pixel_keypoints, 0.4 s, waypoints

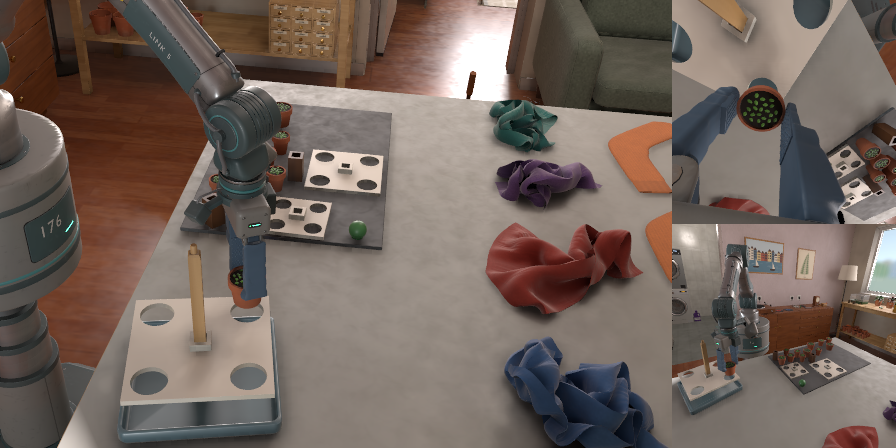R -140 62 1111, -9 77 63, -37 -61 70, 54. Base. Camera 1679, 5 -82 -57

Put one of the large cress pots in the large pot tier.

R404469497410585500398545493 B500500500
